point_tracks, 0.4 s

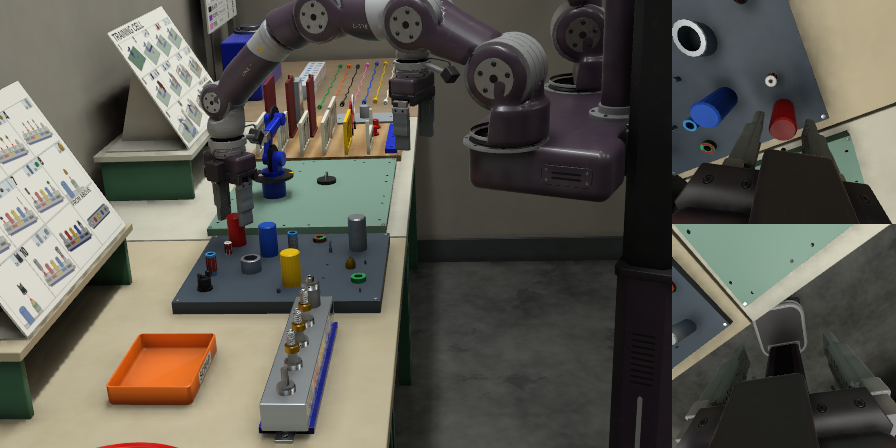R 154 -170 1845, 6 94 35, 50 -33 80, 94. L -189 -16 1766, 6 94 34, -74 -19 64, 49. Base. Camera 648, -6 -94 -35
0: (412.0, 75.2, 1.803)
1: (400.8, 143.6, 1.799)
2: (426.3, 128.6, 1.890)
10: (227.8, 152.9, 1.725)
11: (221.7, 211.2, 1.788)
12: (246.6, 218.0, 1.744)
base: (0.000, 0.000, 0.000)

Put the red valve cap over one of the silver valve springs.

0: (412.1, 75.2, 1.803)
1: (401.0, 143.5, 1.799)
2: (426.5, 128.6, 1.890)
10: (228.9, 158.2, 1.728)
11: (222.4, 216.2, 1.791)
12: (247.3, 223.2, 1.747)
